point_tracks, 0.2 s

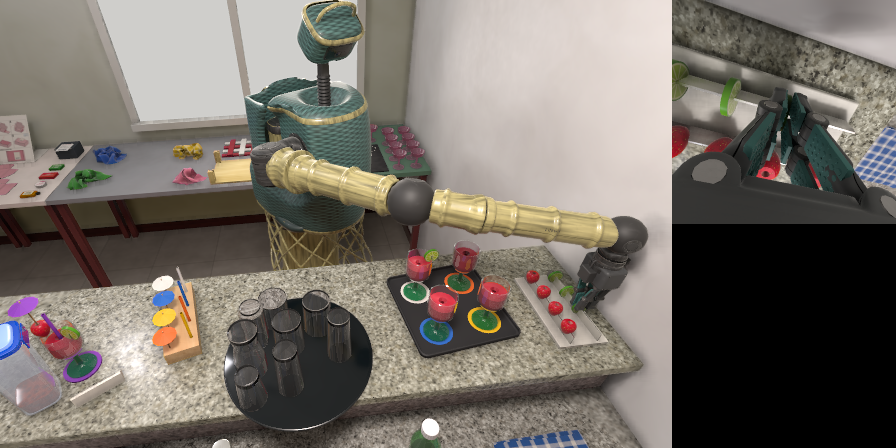R 658 206 1004, 2 78 62, 12 61 -78, 6. Base. Camera 1954, -2 -79 -61
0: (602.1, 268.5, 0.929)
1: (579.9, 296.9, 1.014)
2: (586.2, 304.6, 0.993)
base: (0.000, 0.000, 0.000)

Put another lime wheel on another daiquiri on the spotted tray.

0: (604.2, 265.1, 0.922)
1: (582.5, 294.9, 1.004)
2: (587.3, 300.7, 0.988)
